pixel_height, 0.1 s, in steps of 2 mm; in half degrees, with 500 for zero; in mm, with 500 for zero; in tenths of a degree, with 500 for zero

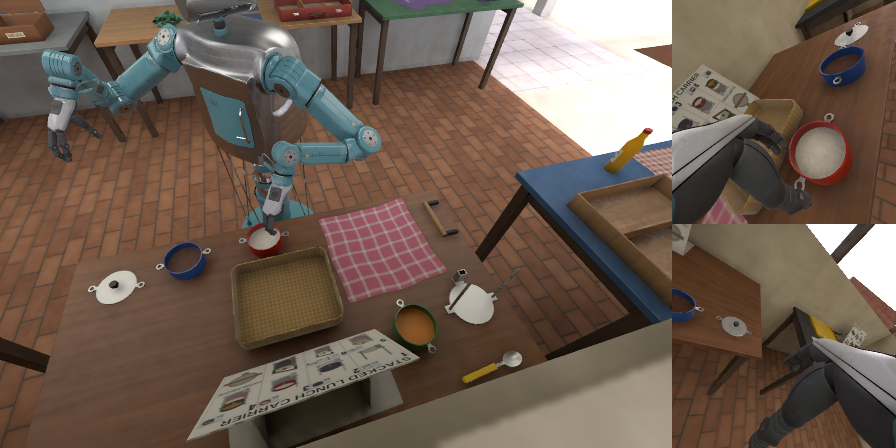R -778 586 763, 0 100 0, -33 0 -94, 96, tips 15 -12 123, 21 106 124, 4 106 125. L -185 752 607, -2 100 9, 28 -8 96, 68, tips 15 -5 124, 21 -88 126, 4 -89 125. Base. Camera 1664, 1 79 62, 100 -1 0

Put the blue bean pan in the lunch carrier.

R082145539500500500500t500500500 L263224457506481501479t500488500i500511500m500512500 B500500500
